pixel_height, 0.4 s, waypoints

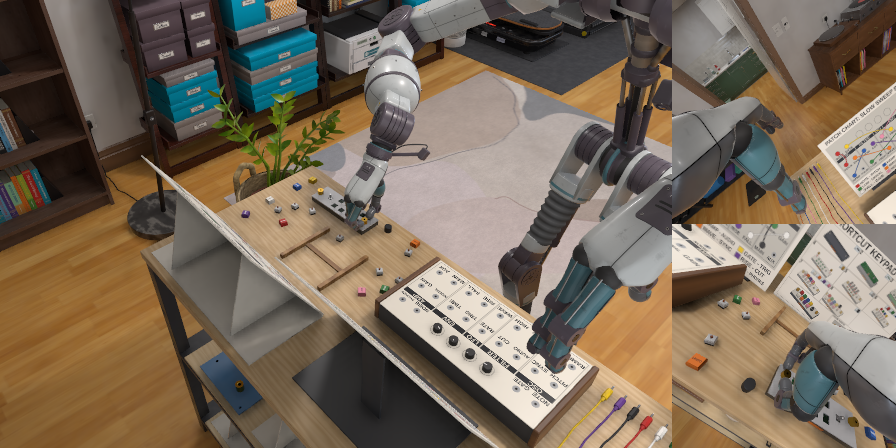R 59 913 1049, -1 100 2, -69 1 -73, 7, tips 24 39 133, 27 77 136, 9 56 78. L 263 452 370, 0 100 0, 86 0 52, 119, tips 22 14 152, 30 -130 154, 6 -130 154. Base. Camera 936, -1 66 75, 100 1 0

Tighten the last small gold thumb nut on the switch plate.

R362222023498429498499t500501500i500500500m500499511 L595316483 B500500500
